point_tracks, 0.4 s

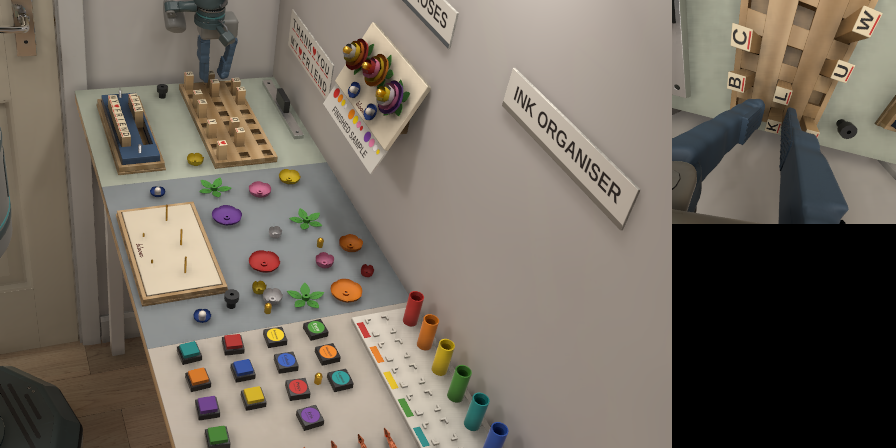R -296 -344 1958, -15 75 65, -93 13 -36, 26. Base. Camera 1886, 13 -77 -62
0: (208.7, 26.6, 1.880)
1: (215.8, 72.9, 1.966)
2: (196.3, 74.2, 1.950)
base: (0.000, 0.000, 0.000)

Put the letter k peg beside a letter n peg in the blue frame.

0: (208.8, 30.2, 1.887)
1: (216.0, 76.1, 1.972)
2: (196.5, 77.5, 1.956)
